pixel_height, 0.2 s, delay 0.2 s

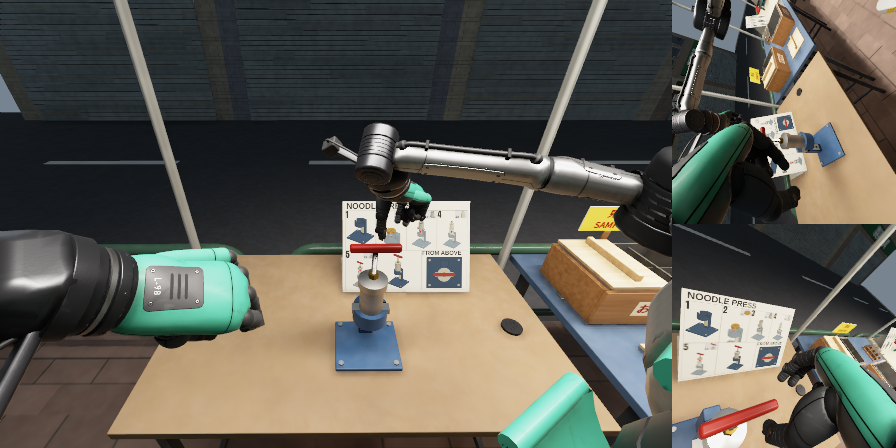R 113 307 491, -1 99 12, 68 -8 73, 50, tips 17 17 124, 23 80 125, 6 83 125, -10 40 65, -21 39 58. L -119 266 214, -12 87 49, -97 1 -25, 11, tips 15 -28 124, 15 -65 125, 6 -43 74, -10 -40 66, -21 -39 60. Base. Head -30 31. Camera 699, 0 52 85, 100 0 0

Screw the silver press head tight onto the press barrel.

R419222410525484503510t498492500i500504500m501502500r500500502l500500501 L227327434500500500501t500500500i500500500m500500500r500500499l500500500 B500500500
